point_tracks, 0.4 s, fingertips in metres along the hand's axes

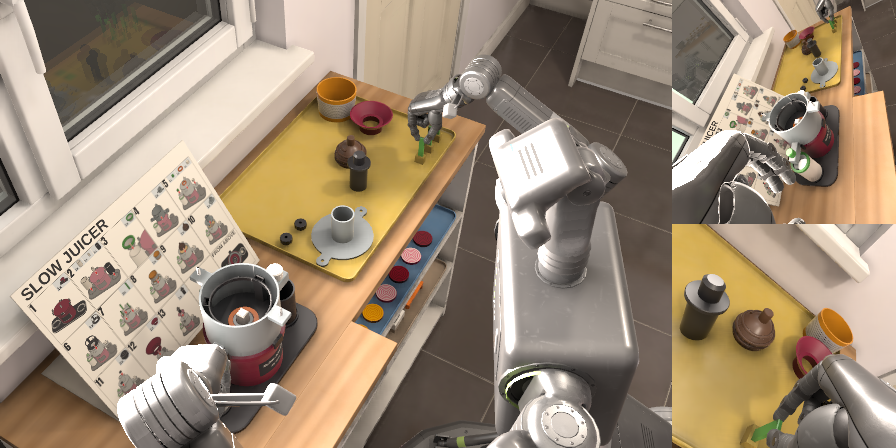R 196 -198 1643, 0 67 74, -86 -37 34, 0, tips 15 36 124, 17 57 126, 6 43 72, -10 40 63, -21 39 57. L -147 224 882, 0 67 74, 7 74 -67, 32, tips 15 -23 124, 24 -70 125, 6 -70 125, -10 -40 66, -22 -39 59. Base. Camera 1957, 0 -68 -74
0: (426.4, 93.4, 1.554)
1: (425.5, 137.4, 1.639)
2: (417.5, 134.5, 1.646)
3 thumb: (0.015, 0.036, 0.124)
4 index: (0.017, 0.057, 0.126)
5 middle: (0.006, 0.043, 0.072)
6 ring: (-0.010, 0.040, 0.063)
7 little: (-0.021, 0.039, 0.057)
10: (201.4, 354.3, 0.794)
11: (213.7, 426.8, 0.865)
12: (215.6, 388.3, 0.900)
13 thumb: (0.015, -0.023, 0.124)
14 index: (0.024, -0.070, 0.125)
15 middle: (0.006, -0.070, 0.125)
16 ring: (-0.010, -0.040, 0.066)
17 little: (-0.022, -0.039, 0.059)
base: (0.000, 0.000, 0.000)

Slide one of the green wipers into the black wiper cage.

0: (426.0, 81.3, 1.526)
1: (425.2, 126.8, 1.612)
2: (416.9, 123.8, 1.619)
3 thumb: (0.017, 0.050, 0.119)
4 index: (0.018, 0.042, 0.120)
5 middle: (0.006, 0.043, 0.067)
6 ring: (-0.010, 0.040, 0.060)
7 little: (-0.021, 0.040, 0.053)
10: (201.4, 354.2, 0.793)
11: (213.8, 426.9, 0.865)
12: (215.7, 388.1, 0.900)
17 little: (-0.021, -0.039, 0.059)
